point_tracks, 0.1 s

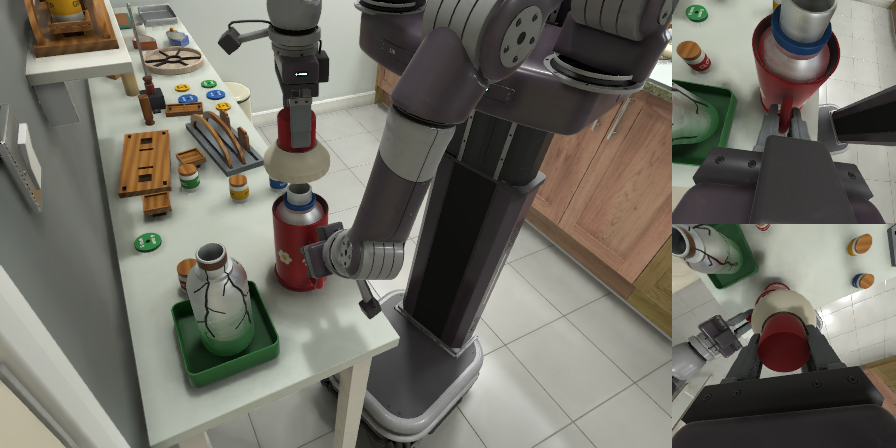R -62 -151 669, -4 73 68, -23 -67 71, 60. L -32 52 732, -34 7 94, 90 -26 35, 18. Base. Camera 1454, 4 -74 -67
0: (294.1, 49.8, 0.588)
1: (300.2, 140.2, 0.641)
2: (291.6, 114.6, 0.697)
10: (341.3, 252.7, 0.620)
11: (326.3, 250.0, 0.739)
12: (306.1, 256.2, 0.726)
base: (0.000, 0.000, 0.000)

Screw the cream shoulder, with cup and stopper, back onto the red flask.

0: (297.1, 75.1, 0.593)
1: (302.7, 161.1, 0.648)
2: (295.0, 137.4, 0.699)
10: (341.2, 252.9, 0.620)
11: (321.8, 251.6, 0.736)
12: (310.9, 254.9, 0.729)
